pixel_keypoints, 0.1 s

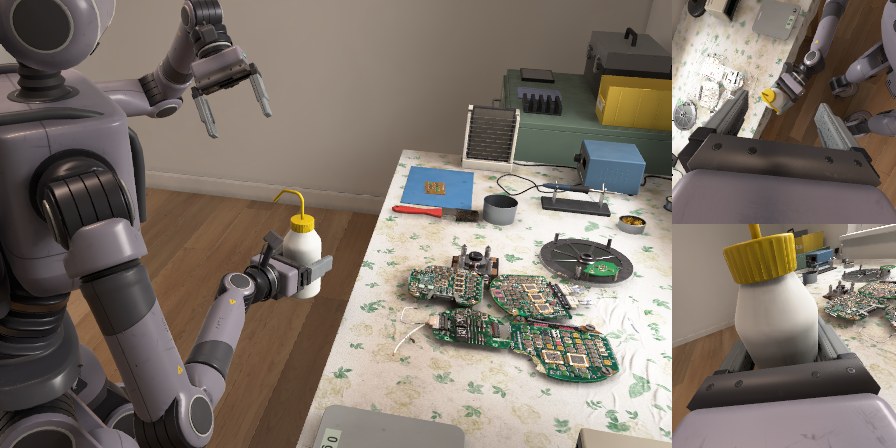R -52 64 1270, 58 -28 77, 81 29 -51, 74. L -174 -186 1158, 34 94 -11, -93 35 11, 94. Camera 743, 3 -89 -46

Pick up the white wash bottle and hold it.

R419571516438530515475548523 L388260499380369510435335494
